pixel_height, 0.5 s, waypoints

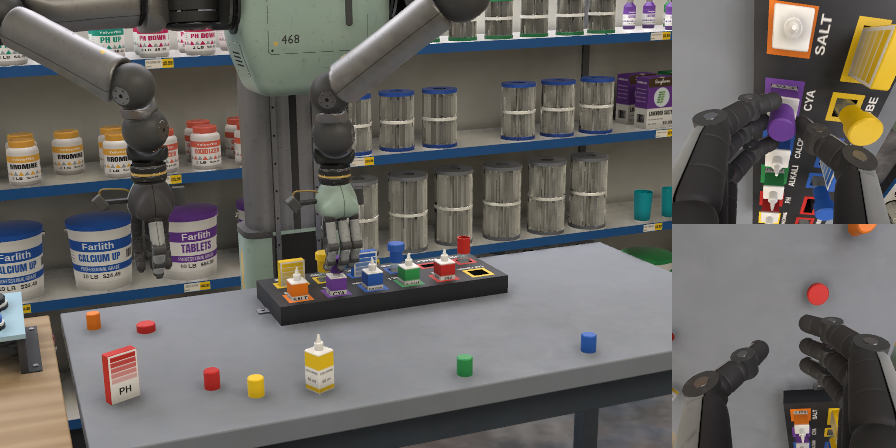R -321 471 1564, 0 100 -1, -33 1 94, 28, tips 0 -24 145, 23 22 147, 0 22 146, -23 22 146. L -12 509 1694, 0 100 0, -36 0 93, 20, tips 0 17 145, 23 -11 145, 0 -20 147, -23 -11 145. Base. Camera 608, -1 25 97, 100 3 0

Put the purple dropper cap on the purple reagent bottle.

R155264137t500500500i500500500r500500500 L336259099500511500511t500507499i500492500m500493499r500492500 B500500500
